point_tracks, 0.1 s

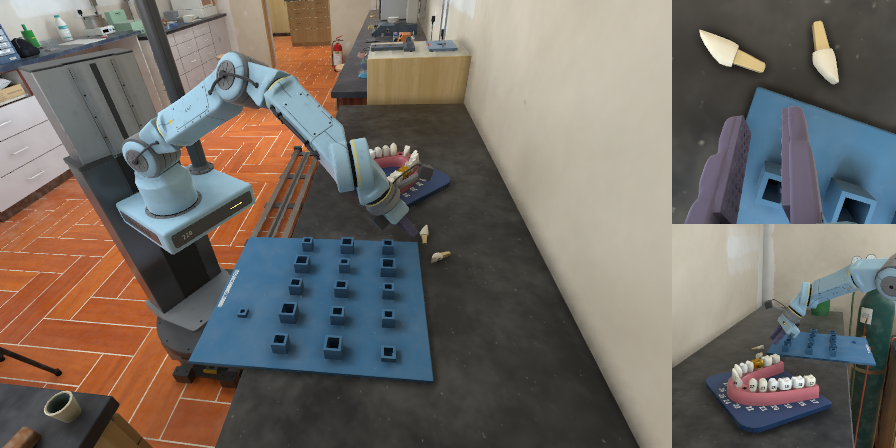R 150 11 680, 64 58 51, 36 36 -86, 21. Camera 491, -6 -79 -61
0: (375.2, 190.9, 0.619)
1: (403.7, 224.6, 0.698)
2: (415.1, 232.2, 0.663)

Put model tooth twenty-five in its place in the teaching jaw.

0: (381.9, 201.6, 0.603)
1: (413.2, 233.7, 0.679)
2: (421.0, 245.5, 0.644)
